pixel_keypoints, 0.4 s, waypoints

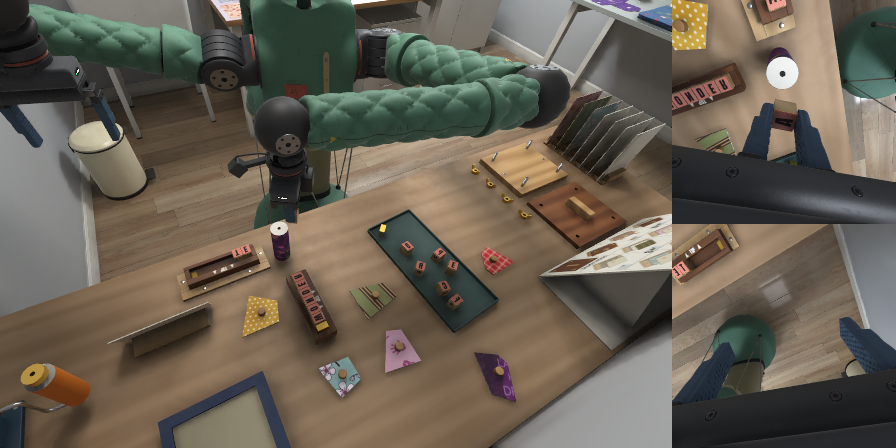R -441 -150 567, -5 63 78, -97 14 -18, 110. L -90 -28 683, -4 58 81, 7 -81 58, 23. Base. Camera 673, 5 -63 -78

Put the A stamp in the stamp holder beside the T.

R193260500281361500196372500 L379472497389508499393531512 B500500500
